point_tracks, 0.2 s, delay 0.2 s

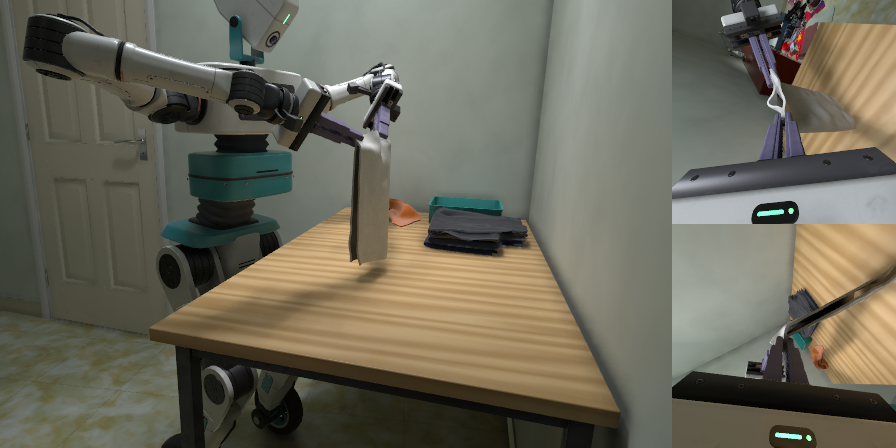R 40 -182 948, 77 20 61, -54 72 45, 6. L 104 -203 1034, -10 67 -74, -41 65 64, 6. Base. Camera 1120, 2 -98 -22
0: (308.3, 118.3, 0.875)
1: (357.2, 132.5, 0.942)
2: (350.3, 142.4, 0.954)
10: (381.1, 110.2, 1.122)
11: (377.3, 139.6, 1.042)
12: (382.6, 131.0, 1.026)
base: (0.000, 0.000, 0.000)

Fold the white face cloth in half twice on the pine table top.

0: (305.8, 128.2, 0.883)
1: (354.4, 141.6, 0.951)
2: (347.6, 151.4, 0.962)
10: (378.7, 118.0, 1.131)
11: (374.8, 147.6, 1.051)
12: (379.8, 139.5, 1.035)
